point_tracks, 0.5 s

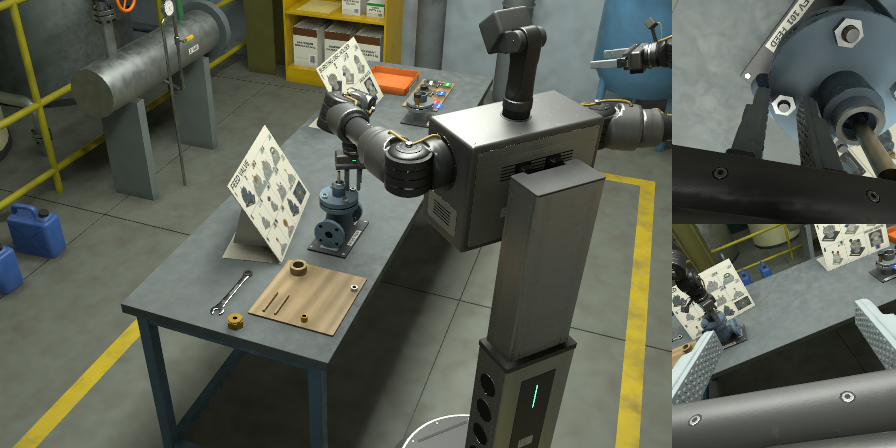R 753 -467 2012, -79 -5 61, 57 -42 71, 110. L 53 -119 2243, 0 83 55, -100 4 -6, 24. Base. Camera 2118, 0 -83 -55
0: (645.6, 54.4, 1.939)
1: (593.6, 64.3, 1.966)
2: (607.7, 52.6, 2.058)
10: (352.4, 151.5, 2.177)
11: (345.0, 185.5, 2.242)
12: (358.8, 185.0, 2.244)
base: (0.000, 0.000, 0.000)

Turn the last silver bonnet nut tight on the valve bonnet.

0: (645.6, 54.6, 1.939)
1: (593.6, 64.5, 1.966)
2: (607.7, 52.8, 2.058)
10: (352.6, 151.5, 2.177)
11: (346.5, 187.3, 2.233)
12: (357.7, 183.3, 2.253)
